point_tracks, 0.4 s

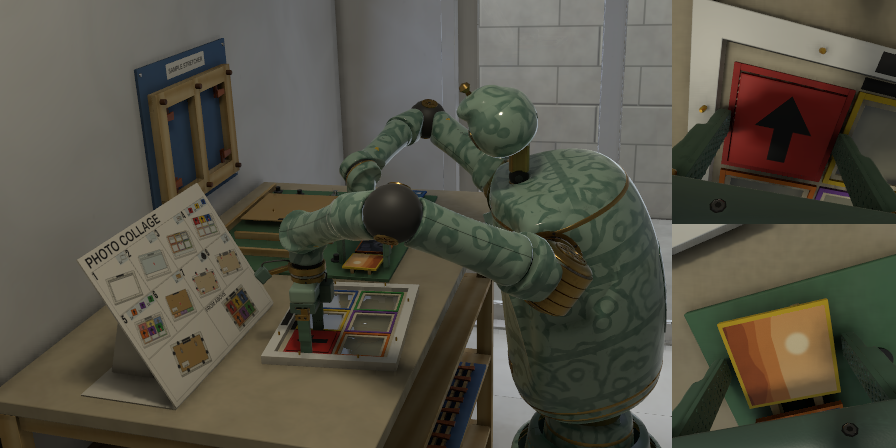R 65 81 1975, 5 94 34, -94 -6 32, 94. L -45 212 1651, 6 94 35, 20 -35 91, 88. Base. Camera 791, -6 -94 -35
0: (361.1, 208.9, 1.934)
1: (387.6, 260.6, 1.956)
2: (339.7, 256.9, 1.993)
10: (307.0, 276.9, 1.609)
11: (317.8, 321.8, 1.700)
12: (304.8, 348.4, 1.602)
base: (0.000, 0.000, 0.000)

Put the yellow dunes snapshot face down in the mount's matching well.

0: (361.0, 208.9, 1.934)
1: (383.2, 260.4, 1.960)
2: (343.7, 257.2, 1.990)
10: (307.0, 277.4, 1.609)
11: (318.1, 321.4, 1.703)
12: (304.4, 349.7, 1.599)
